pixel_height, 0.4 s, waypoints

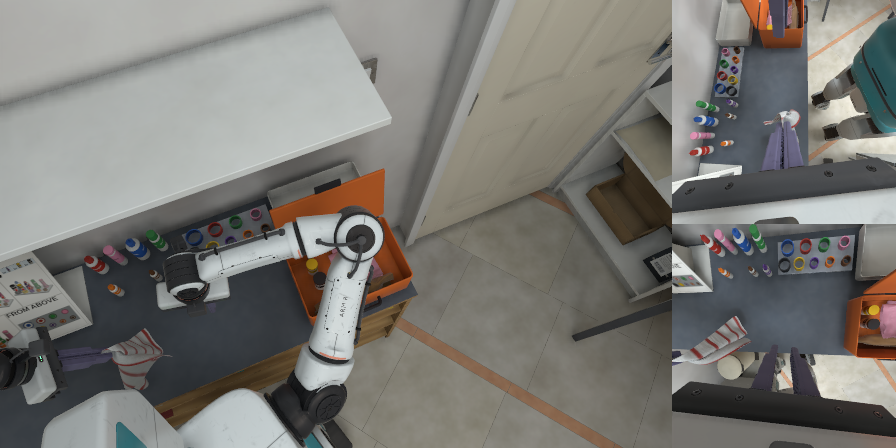R -298 971 226, -15 99 1, 96 14 24, 24. L -500 968 125, 36 90 23, 53 0 -85, 2. Base. Camera 1281, 0 91 40, 100 1 0

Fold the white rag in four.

R204307288505468504500 L090354334493502510501 B500500500
